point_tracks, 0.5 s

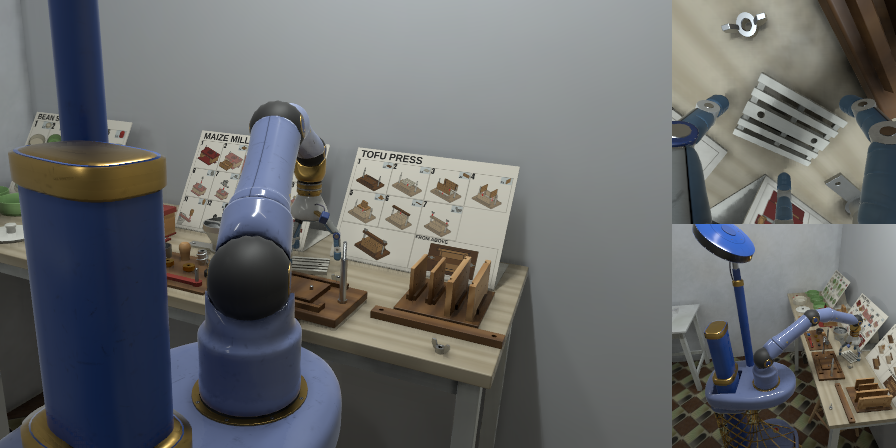R -69 71 1386, -4 96 29, -100 -6 6, 128, tips 0 -72 147, 62 36 146, -62 36 146. Base. Camera 1363, 4 -96 -29
0: (307.9, 204.4, 1.351)
1: (336.8, 254.1, 1.382)
2: (276.4, 250.2, 1.391)
3: (0.000, -0.072, 0.147)
4: (0.062, 0.036, 0.146)
5: (-0.062, 0.036, 0.146)
base: (0.000, 0.000, 0.000)

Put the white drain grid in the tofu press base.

0: (308.2, 214.4, 1.361)
1: (334.0, 263.2, 1.392)
2: (279.9, 259.7, 1.400)
3: (0.000, -0.066, 0.147)
4: (0.055, 0.032, 0.146)
5: (-0.055, 0.032, 0.146)
